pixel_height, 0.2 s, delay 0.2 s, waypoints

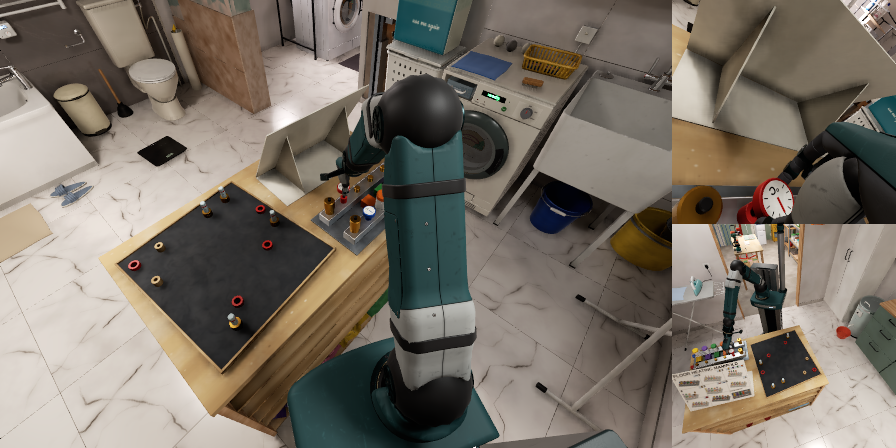R 23 662 668, 0 100 -1, -15 0 99, 21, tips 15 21 124, 16 71 125, 7 45 63. Base. Head -18 52. Camera 778, 0 79 62, 100 0 0

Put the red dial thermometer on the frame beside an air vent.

R343186114500500499485t501515497i502484496m500500501 B500500500 E502500
